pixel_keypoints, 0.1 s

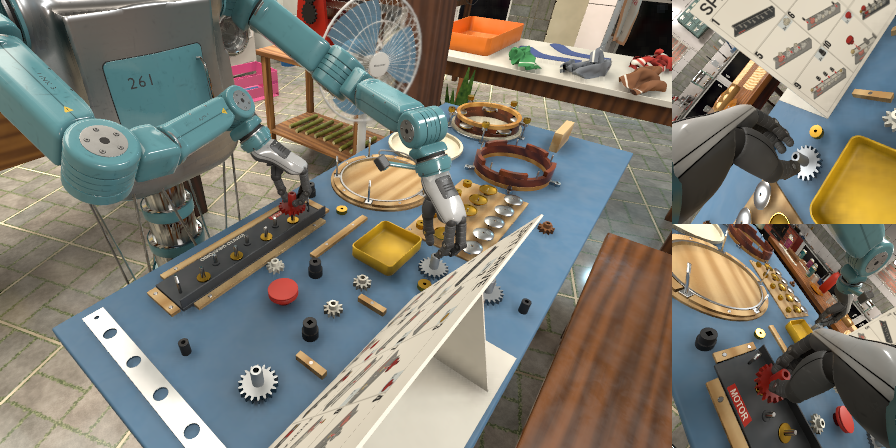R -97 -57 887, -1 80 61, 97 16 -20, 9, tips 16 35 124, 25 57 126, 6 59 125. L 192 40 773, -2 80 60, -50 -53 69, 22, tips 15 -28 125, 24 -65 125, 6 -65 125. Base. Camera 560, 1 -80 -60

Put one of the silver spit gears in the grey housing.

R452386500451459499459461500t501515495i498492497m500493497 L611453502593524499606539505t500500500i500500500m500500500
